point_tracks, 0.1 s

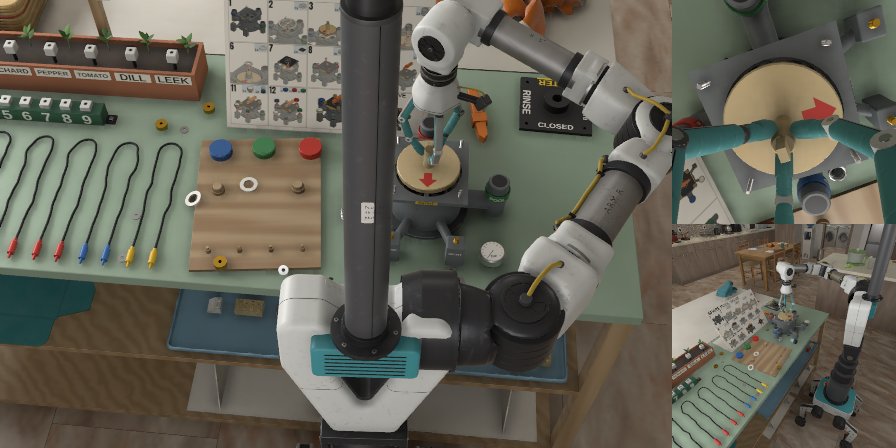R 173 -130 1610, 3 56 83, -81 49 -31, 14, tips 0 -13 199, 10 7 199, -13 8 199. Base. Camera 1411, -2 -57 -82
0: (434.1, 107.5, 1.511)
1: (436.8, 147.3, 1.616)
2: (422.4, 156.0, 1.605)
3: (0.000, -0.013, 0.199)
4: (0.010, 0.007, 0.199)
5: (-0.013, 0.008, 0.199)
base: (0.000, 0.000, 0.000)

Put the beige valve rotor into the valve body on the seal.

0: (434.2, 110.1, 1.516)
1: (436.7, 149.8, 1.620)
2: (423.0, 158.1, 1.610)
3: (0.000, 0.007, 0.191)
4: (-0.015, -0.008, 0.188)
5: (0.011, -0.009, 0.187)
